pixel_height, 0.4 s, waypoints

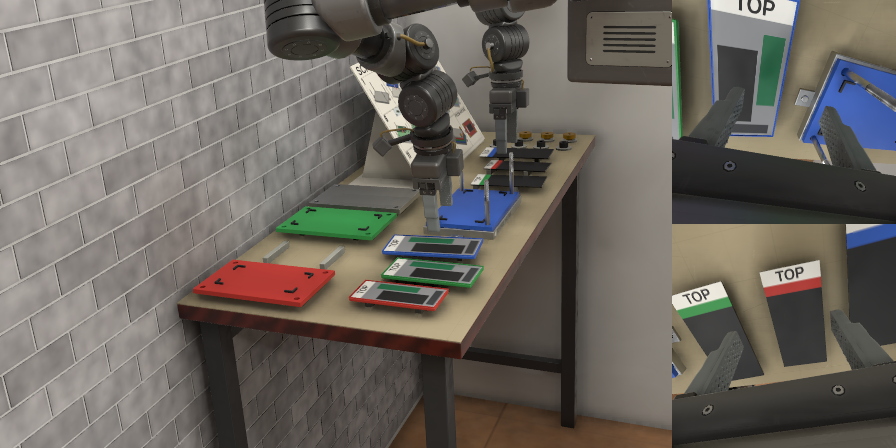R 321 500 1771, -1 100 -3, 40 3 92, 86. L 134 500 1378, 7 98 18, 37 -19 91, 75. Base. Camera 569, -3 35 94, 100 9 0

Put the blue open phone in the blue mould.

R515137052503499499500 L431224053482495507515 B500500500
